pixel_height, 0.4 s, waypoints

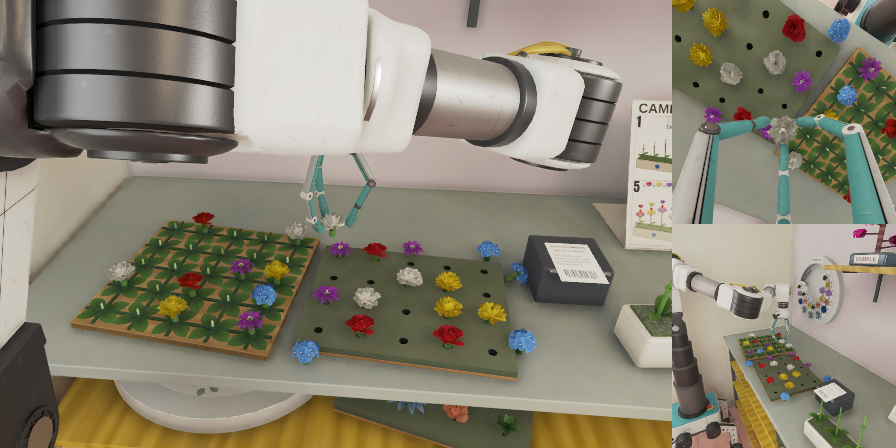R -5 471 792, 0 100 0, -99 0 12, 45, tips 0 -30 200, 25 14 199, -25 14 200. Base. Camera 604, 0 52 86, 100 -1 0

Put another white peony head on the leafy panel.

R271208134500500500496t500501500i498498499m502499499 B500500500
